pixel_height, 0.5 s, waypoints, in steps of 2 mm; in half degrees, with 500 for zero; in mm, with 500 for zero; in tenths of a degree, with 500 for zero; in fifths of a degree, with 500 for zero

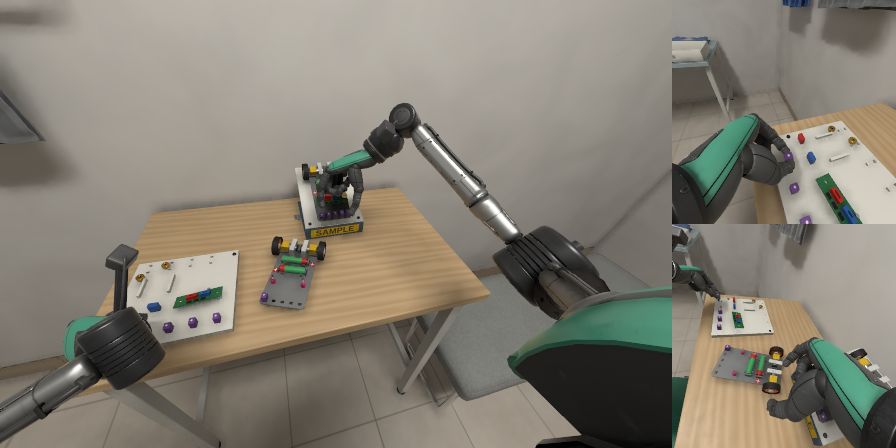R 13 311 448, -13 94 -31, -93 -1 36, 37, tips 15 11 124, 15 83 126, 6 43 75, -10 40 66, -21 39 59. L -349 415 223, -14 78 61, 97 -1 23, 1, tips 15 -35 124, 16 -58 126, 7 -45 62, -10 -43 56, -22 -42 51. Base. Head -24 34. Camera 1346, 2 63 78, 100 -4 0

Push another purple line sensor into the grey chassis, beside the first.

R336205517500500500499t500500500i500500500m500500500r500501500l500500500 L133328450503496499499t501491497i502510496m500500500r500501500l500500500 B500500500 E501500
